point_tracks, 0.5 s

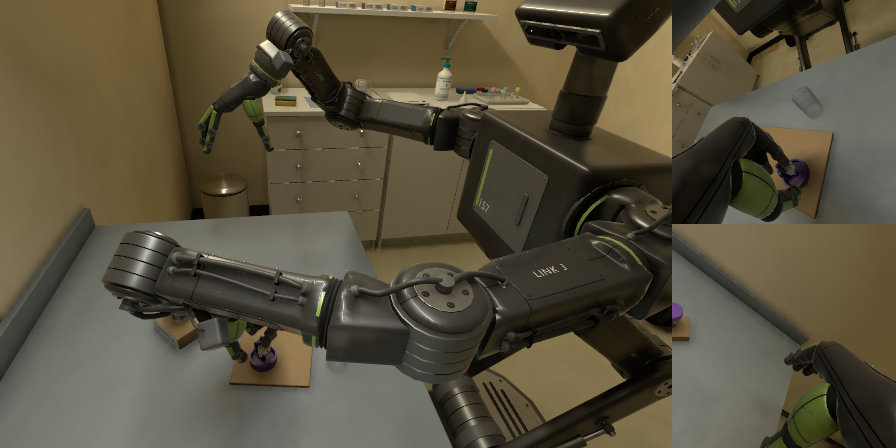R -190 -151 744, -5 85 53, -98 6 -18, 96, tips 15 -12 123, 21 106 124, 4 106 125, -13 107 122, -28 104 102. L -119 179 555, -5 83 55, -73 34 -59, 13, tips 15 -27 124, 15 -66 125, 7 -43 74, -9 -40 66, -21 -39 60. Base. Camera 1272, 5 -85 -53
0: (231.5, 81.3, 0.681)
1: (267.7, 145.0, 0.754)
2: (206.5, 146.2, 0.734)
3: (0.015, -0.012, 0.123)
4: (0.021, 0.106, 0.124)
5: (0.004, 0.106, 0.125)
6: (-0.013, 0.107, 0.122)
7: (-0.028, 0.104, 0.102)
10: (246.8, 284.5, 0.489)
11: (243.4, 352.2, 0.545)
12: (263.0, 340.1, 0.565)
13: (0.015, -0.027, 0.124)
14: (0.015, -0.066, 0.125)
15: (0.007, -0.043, 0.074)
16: (-0.009, -0.040, 0.066)
17: (-0.021, -0.039, 0.060)
base: (0.000, 0.000, 0.000)

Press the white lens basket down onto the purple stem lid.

0: (229.7, 82.0, 0.681)
1: (266.2, 145.6, 0.754)
2: (205.0, 147.0, 0.734)
10: (246.6, 283.4, 0.490)
11: (241.5, 352.8, 0.543)
12: (262.6, 339.9, 0.565)
14: (0.014, -0.071, 0.127)
15: (0.006, -0.044, 0.074)
16: (-0.010, -0.040, 0.066)
17: (-0.021, -0.039, 0.059)
